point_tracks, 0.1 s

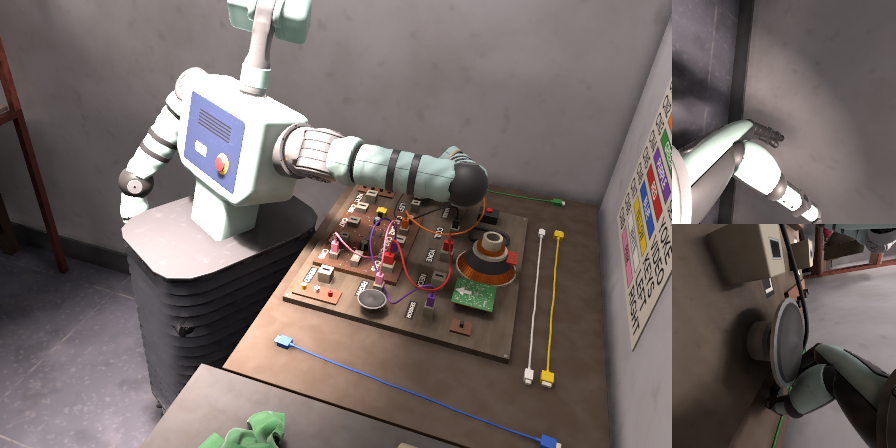R 244 -102 1587, 24 36 90, -89 -29 36, 11, tips 11 24 105, 12 58 106, 5 36 62. L -442 57 1792, 72 -61 34, 23 -25 -94, 81, tips 13 10 103, 18 -89 104, 3 -90 105. Base. Camera 1613, 4 -82 -56
0: (416.5, 168.0, 1.479)
1: (426.3, 188.5, 1.581)
2: (416.1, 185.6, 1.592)
3: (0.011, 0.024, 0.105)
4: (0.012, 0.058, 0.106)
5: (0.005, 0.036, 0.062)
10: (166.3, 264.6, 1.752)
11: (196.9, 237.2, 1.744)
12: (197.0, 244.1, 1.839)
13: (0.013, 0.010, 0.103)
14: (0.018, -0.089, 0.104)
15: (0.003, -0.090, 0.105)
base: (0.000, 0.000, 0.000)

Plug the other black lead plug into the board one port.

0: (416.9, 168.9, 1.481)
1: (424.9, 189.0, 1.585)
2: (418.3, 187.1, 1.592)
3: (0.013, 0.029, 0.104)
4: (0.013, 0.049, 0.105)
5: (0.005, 0.037, 0.062)
10: (166.4, 264.5, 1.751)
11: (197.1, 237.1, 1.744)
12: (197.1, 244.0, 1.839)
15: (0.003, -0.089, 0.105)
